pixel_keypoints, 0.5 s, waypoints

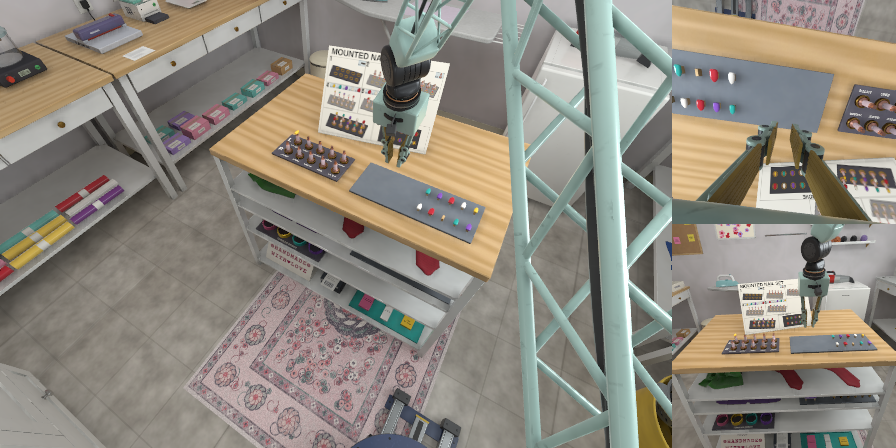R 185 -210 989, 10 42 90, -86 -41 29, 26. Camera 778, 0 -60 -80

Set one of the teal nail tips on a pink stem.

R598387473599428475585420476
